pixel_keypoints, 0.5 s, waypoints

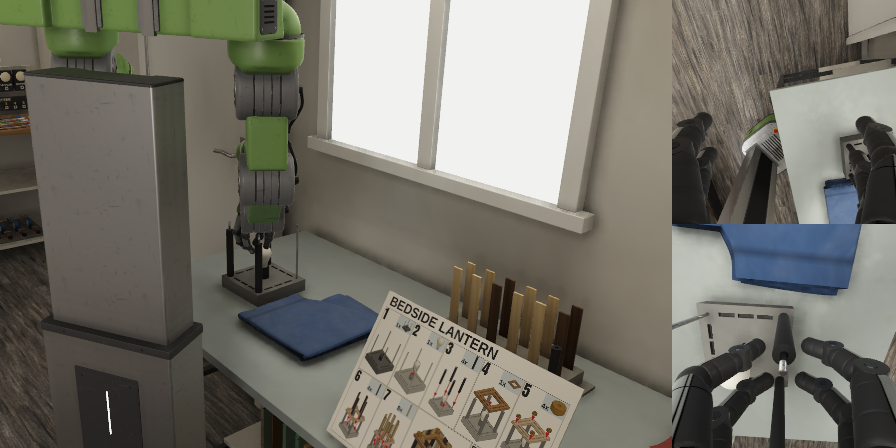R -217 55 1756, -5 94 35, -67 23 -71, 32, tips 18 -24 147, 18 24 147, -18 18 146, -18 -18 146. L -591 -169 1829, -3 94 34, 87 -14 47, 126, tips 18 74 147, 18 -74 147, -18 -74 147, -18 74 147. Base. Camera 826, 4 -94 -34

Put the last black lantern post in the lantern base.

R419453496426513497410521494t500499500i500501500m500506500r500493500 L285344500 B500500500
